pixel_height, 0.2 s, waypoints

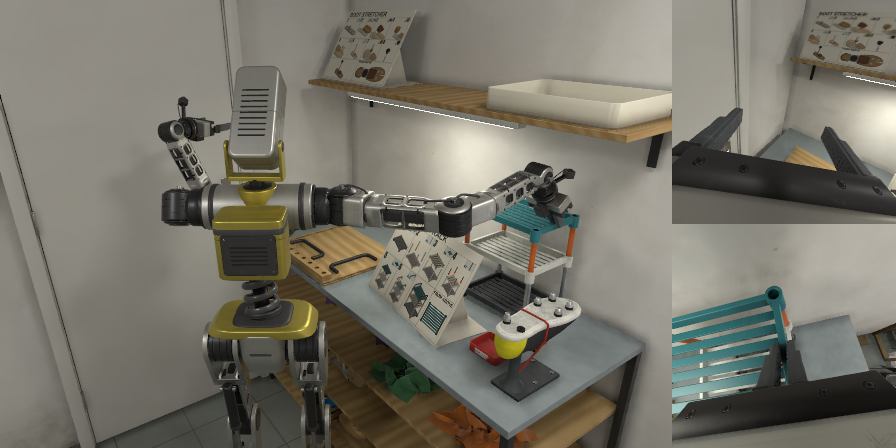R 626 580 1365, 49 80 34, 54 3 -84, 10. L -420 339 1735, 47 7 88, 88 7 -47, 110. Base. Camera 914, -1 38 92, 100 3 0

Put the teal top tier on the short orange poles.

R556222330500500500490 L215122575 B500500500
